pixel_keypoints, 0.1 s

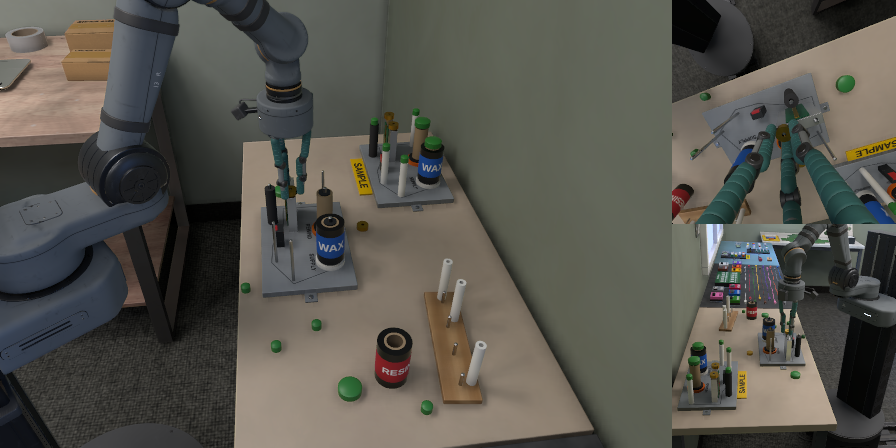R -92 -73 1052, 0 78 62, -50 -54 68, 24. Base. Camera 718, 0 -78 -62

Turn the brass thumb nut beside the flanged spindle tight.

R451365500454451501454436498 B500500500
